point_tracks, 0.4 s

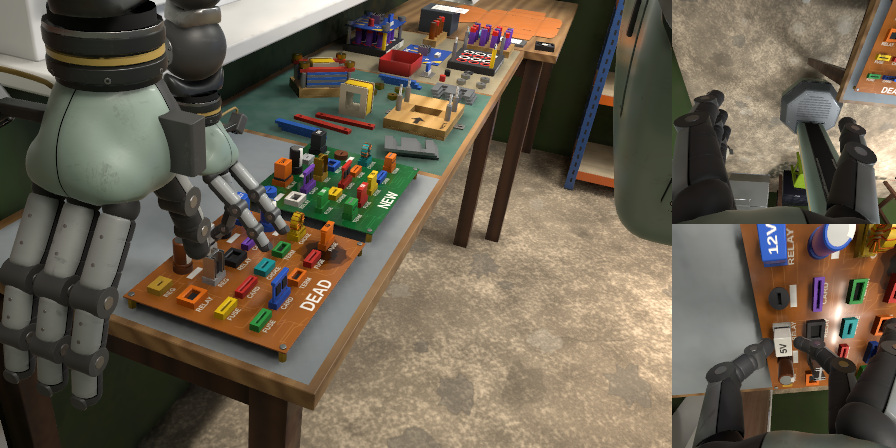R -173 2 820, -5 87 49, 92 23 -31, 22, tips 0 -20 145, 23 103 129, 0 19 146, -23 102 129. L -131 46 406, -8 86 51, 36 -45 82, 126, tips 0 76 145, 23 -74 147, 0 -74 147, -23 -74 147. Base. Camera 471, 8 -86 -51
0: (197.1, 138.5, 0.760)
1: (189.2, 220.6, 0.826)
2: (216.4, 227.8, 0.813)
3: (0.000, -0.020, 0.145)
4: (0.023, 0.103, 0.129)
5: (0.000, 0.019, 0.146)
6: (-0.023, 0.102, 0.129)
10: (113.9, 119.0, 0.345)
11: (193.9, 240.2, 0.465)
12: (51.2, 365.5, 0.346)
13: (0.000, 0.076, 0.145)
14: (0.023, -0.074, 0.147)
15: (0.000, -0.074, 0.147)
16: (-0.023, -0.074, 0.147)
base: (0.000, 0.000, 0.000)

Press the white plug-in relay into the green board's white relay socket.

0: (197.2, 138.5, 0.760)
1: (196.0, 222.2, 0.823)
2: (209.1, 225.7, 0.817)
3: (0.000, -0.007, 0.140)
4: (0.023, 0.100, 0.132)
5: (0.000, -0.002, 0.139)
10: (114.3, 118.8, 0.345)
11: (193.9, 240.1, 0.466)
12: (51.2, 365.2, 0.346)
